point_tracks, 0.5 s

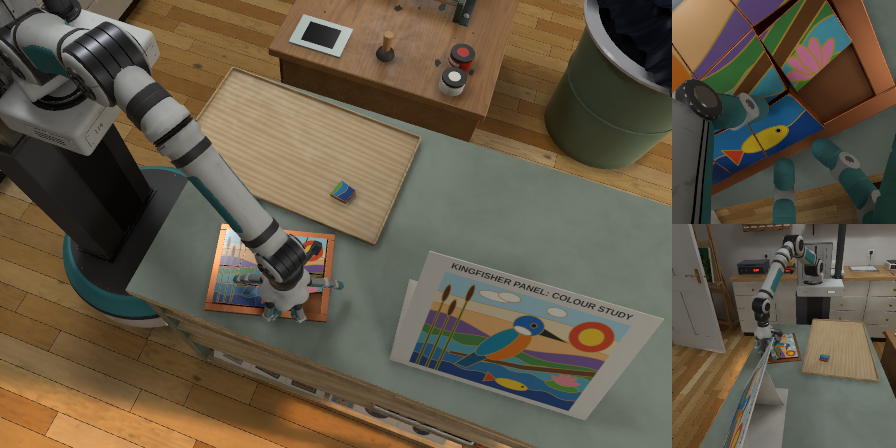R -106 167 1115, -4 43 90, -5 90 -43, 48, tips 0 -32 145, 112 -36 129, 18 26 148, -18 26 148, -112 -36 129. Base. Camera 1113, 4 -43 -90
0: (283.7, 281.1, 1.007)
1: (287.7, 284.5, 1.130)
2: (284.9, 314.4, 1.101)
3: (0.000, -0.032, 0.145)
4: (0.112, -0.036, 0.129)
5: (0.018, 0.026, 0.148)
6: (-0.018, 0.026, 0.148)
7: (-0.112, -0.036, 0.129)
base: (0.000, 0.000, 0.000)

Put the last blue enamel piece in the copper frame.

0: (284.0, 279.8, 1.001)
1: (288.0, 282.8, 1.124)
2: (285.1, 313.9, 1.094)
3: (0.000, -0.039, 0.146)
4: (0.112, -0.036, 0.130)
5: (0.018, 0.024, 0.147)
6: (-0.018, 0.025, 0.147)
